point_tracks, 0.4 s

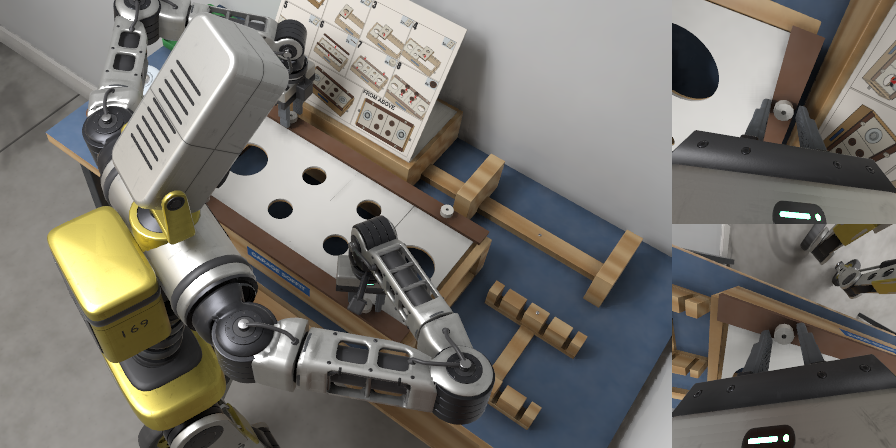R 54 144 1416, -3 58 81, -100 -7 1, 36. L -96 -235 1682, -3 58 81, 55 -67 50, 36. Base. Camera 2208, 3 -58 -81
0: (369.2, 266.9, 1.319)
1: (379.9, 303.5, 1.416)
2: (349.2, 301.3, 1.417)
10: (289.7, 72.7, 1.584)
11: (298.0, 106.1, 1.696)
12: (282.9, 121.7, 1.668)
base: (0.000, 0.000, 0.000)

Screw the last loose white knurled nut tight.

0: (369.1, 267.3, 1.320)
1: (369.8, 302.7, 1.418)
2: (358.8, 302.7, 1.417)
10: (289.7, 73.3, 1.586)
11: (292.8, 111.5, 1.688)
12: (288.0, 117.3, 1.678)
